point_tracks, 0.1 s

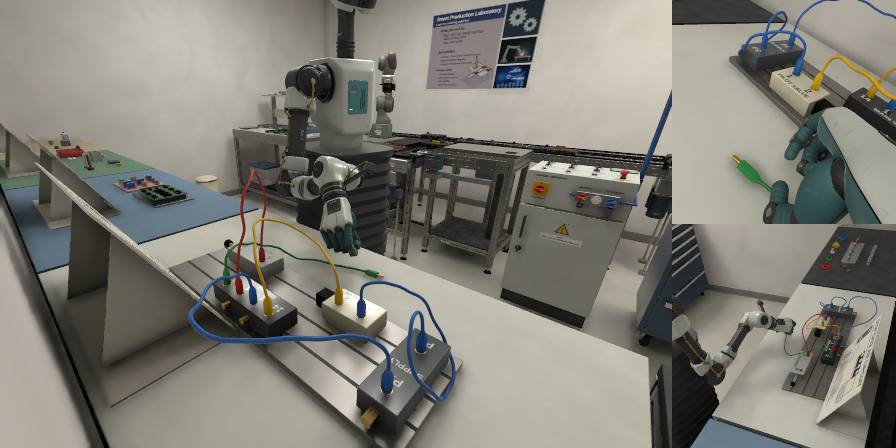R 49 69 718, 37 91 18, -18 26 -95, 13, tips 17 27 106, 17 67 108, 6 44 74, -10 41 66, -21 39 60. Base. Camera 385, 0 -92 -38
0: (337.2, 205.1, 0.696)
1: (356.9, 250.5, 0.734)
2: (355.3, 255.6, 0.702)
3: (0.017, 0.027, 0.106)
4: (0.017, 0.067, 0.108)
5: (0.006, 0.044, 0.074)
6: (-0.010, 0.041, 0.066)
7: (-0.021, 0.039, 0.060)
base: (0.000, 0.000, 0.000)

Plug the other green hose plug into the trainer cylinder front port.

0: (335.1, 205.8, 0.697)
1: (356.1, 250.9, 0.733)
2: (352.1, 256.5, 0.704)
3: (0.017, 0.027, 0.107)
4: (0.017, 0.066, 0.108)
5: (0.006, 0.044, 0.075)
